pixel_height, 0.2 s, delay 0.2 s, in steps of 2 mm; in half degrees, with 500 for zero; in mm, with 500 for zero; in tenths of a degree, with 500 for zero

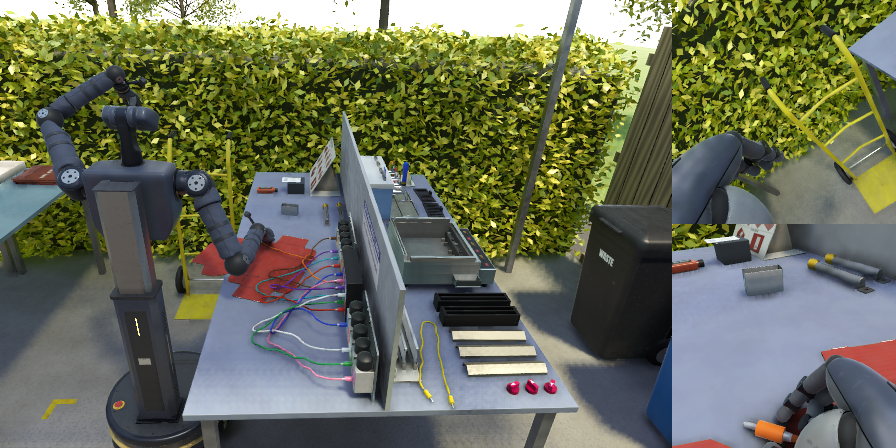R -337 1064 1902, -44 79 43, 69 -2 73, 10, tips 15 29 124, 15 65 126, 7 43 74, -10 40 66, -22 39 60. L -889 493 1995, 0 100 0, 6 0 -100, 96, tips 15 12 123, 21 -106 124, 4 -106 125, -13 -107 122, -28 -104 102. Base. Camera 1081, 2 45 89, 100 -4 0

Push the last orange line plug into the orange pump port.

R259240006500500500499t499499501i500500500m500500500r500500500l500500500 L135115294 B500500500
